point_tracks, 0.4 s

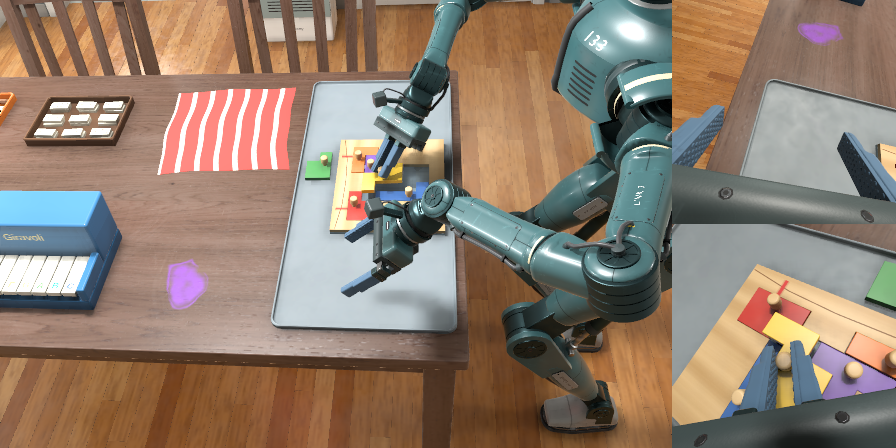R 94 -113 1461, -43 86 28, -59 -50 63, 14. L 26 64 1196, -69 46 55, 6 -73 68, 110. Base. Camera 1073, -8 -67 -74
0: (406.9, 116.5, 1.428)
1: (385.4, 172.3, 1.451)
2: (374.9, 164.8, 1.472)
10: (403.1, 228.4, 1.129)
11: (352.2, 232.7, 1.240)
12: (348.7, 291.2, 1.151)
base: (0.000, 0.000, 0.000)

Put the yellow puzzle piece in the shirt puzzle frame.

0: (406.9, 121.1, 1.436)
1: (383.0, 174.7, 1.463)
2: (377.0, 170.3, 1.476)
10: (403.2, 228.4, 1.129)
11: (352.2, 232.6, 1.240)
12: (348.7, 291.1, 1.151)
